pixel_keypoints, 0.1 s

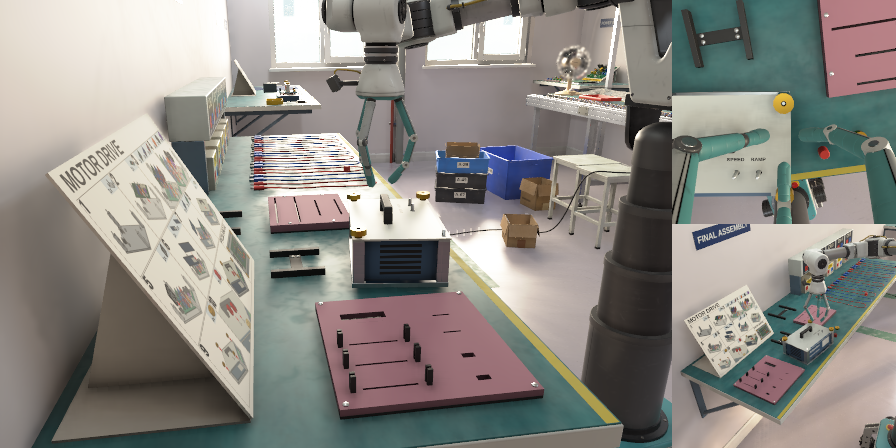R 78 -86 983, 0 95 31, 51 -27 82, 38, tips 0 -25 200, 22 13 200, -22 13 199. Base. Camera 361, -1 -95 -32

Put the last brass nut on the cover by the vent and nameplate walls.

R545336555541432556549424551t500500500i500500500m500500500 B500500500
